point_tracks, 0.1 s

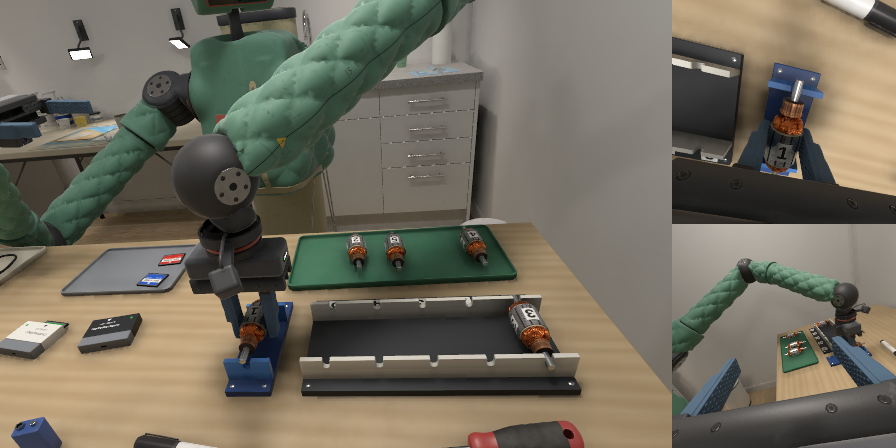R -439 -168 594, 100 2 -9, -9 54 -84, 110. L -104 134 491, 10 88 47, -99 6 11, 34. Camera 1184, -10 -88 -47
0: (-11.6, 117.0, 0.605)
1: (84.2, 105.2, 0.649)
2: (25.8, 130.3, 0.540)
10: (234.6, 247.4, 0.435)
11: (235.3, 325.7, 0.494)
12: (275.6, 324.6, 0.488)

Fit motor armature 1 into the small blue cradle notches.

0: (-11.6, 117.1, 0.605)
1: (84.2, 105.3, 0.649)
2: (25.9, 130.4, 0.540)
10: (236.0, 252.1, 0.439)
11: (248.9, 328.8, 0.496)
12: (263.7, 328.5, 0.494)
